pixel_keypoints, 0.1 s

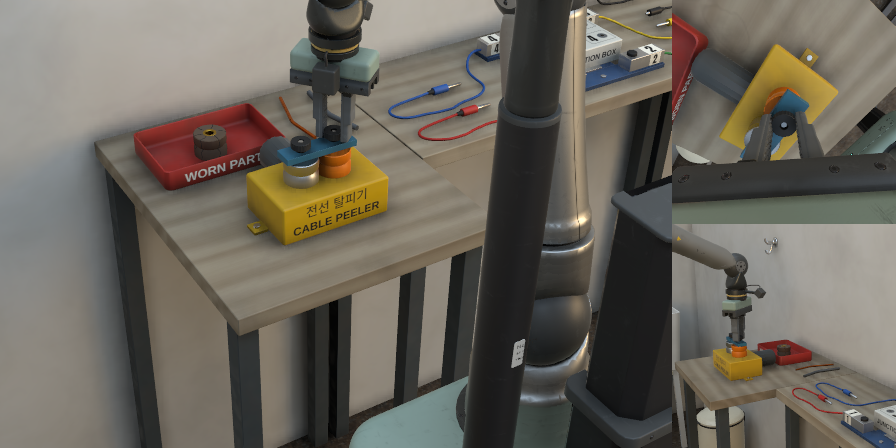R -3 -130 1541, -1 81 58, 94 20 -26, 25. Camera 911, 1 -82 -58

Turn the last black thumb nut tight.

R498240500492353500501362500
